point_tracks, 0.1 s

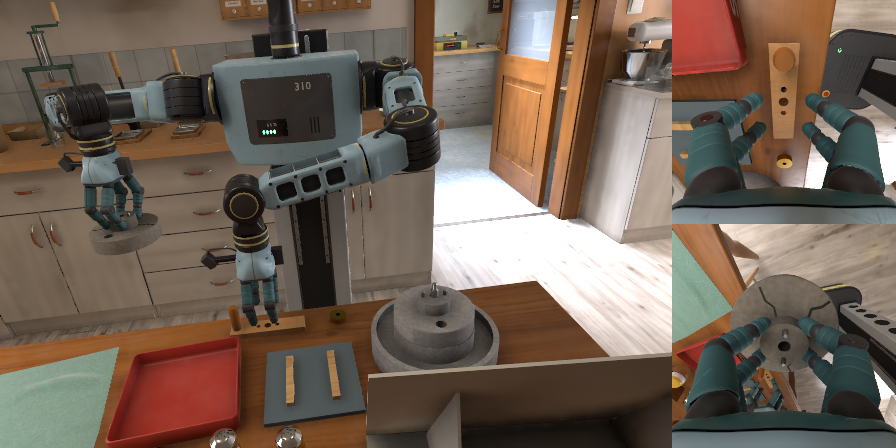R -426 -12 846, 7 90 43, 18 -44 88, 26, tips 19 -20 130, 19 22 131, -19 25 131, -19 -24 131. L -134 156 797, 7 90 44, -9 -43 90, 43, tips 19 30 131, 19 -29 131, -19 -29 131, -19 30 131. Base. Camera 1288, -7 -90 -43
0: (101.0, 158.6, 0.794)
1: (112.3, 222.2, 0.825)
2: (126.8, 212.3, 0.866)
3: (0.019, -0.020, 0.130)
4: (0.019, 0.022, 0.131)
5: (-0.019, 0.025, 0.131)
6: (-0.019, -0.024, 0.131)
10: (253.0, 250.5, 0.744)
11: (264.2, 296.6, 0.825)
12: (262.2, 317.1, 0.768)
13: (0.019, 0.030, 0.131)
14: (0.019, -0.029, 0.131)
15: (-0.019, -0.029, 0.131)
16: (-0.019, 0.030, 0.131)
base: (0.000, 0.000, 0.000)

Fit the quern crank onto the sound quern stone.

0: (100.6, 156.8, 0.793)
1: (114.4, 218.9, 0.831)
2: (124.3, 212.3, 0.858)
3: (0.018, 0.003, 0.121)
4: (0.022, -0.018, 0.109)
5: (-0.016, -0.016, 0.107)
6: (-0.016, 0.018, 0.104)
10: (256.4, 265.8, 0.759)
11: (266.8, 309.8, 0.840)
12: (265.1, 331.0, 0.782)
14: (0.019, -0.030, 0.131)
15: (-0.019, -0.030, 0.131)
